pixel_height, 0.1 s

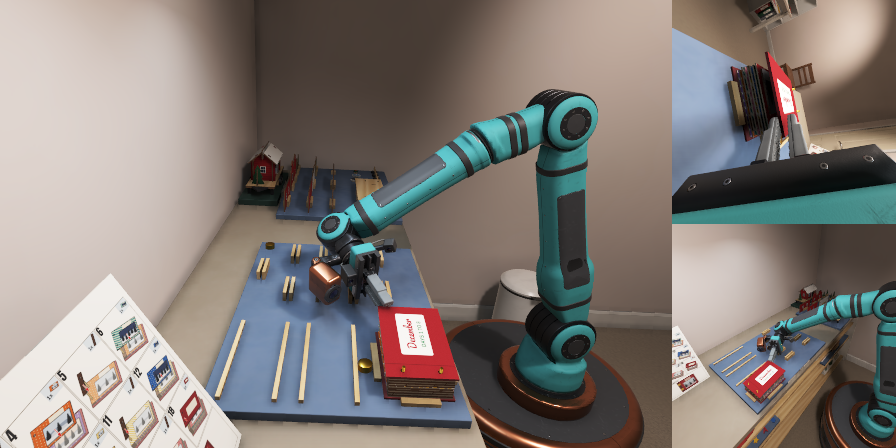R 117 447 689, 40 23 -89, 1 -97 -25, 12. Base. Camera 532, 2 38 92, 100 -5 0

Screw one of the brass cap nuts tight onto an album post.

R382297085505500500500 B500500500
